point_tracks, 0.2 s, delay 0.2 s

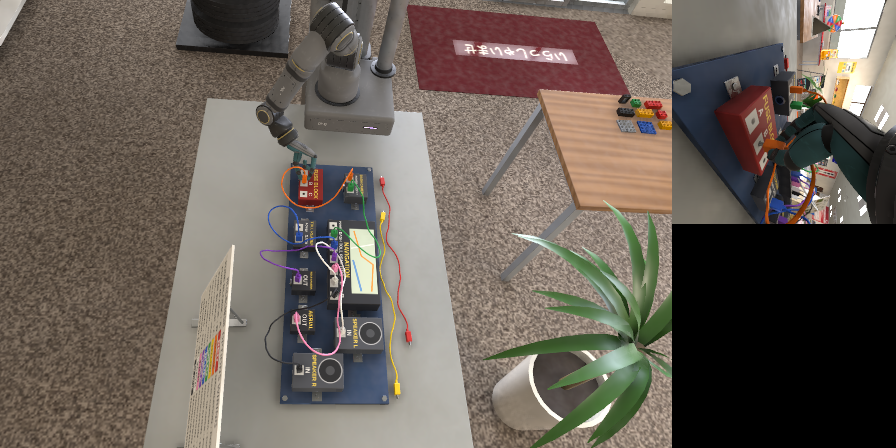R -93 -143 1375, -5 95 29, 100 3 7, 4, tips 14 26 104, 14 48 105, 5 38 52. Base. Camera 1184, 11 -51 -85
0: (305.3, 135.9, 1.340)
1: (300.3, 175.8, 1.374)
2: (308.2, 176.0, 1.376)
3: (0.014, 0.026, 0.104)
4: (0.014, 0.048, 0.105)
5: (0.005, 0.038, 0.052)
base: (0.000, 0.000, 0.000)

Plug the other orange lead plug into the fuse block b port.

0: (305.2, 136.6, 1.342)
1: (300.8, 176.4, 1.377)
2: (307.4, 176.6, 1.378)
3: (0.016, 0.040, 0.100)
4: (0.016, 0.036, 0.100)
5: (0.005, 0.038, 0.053)
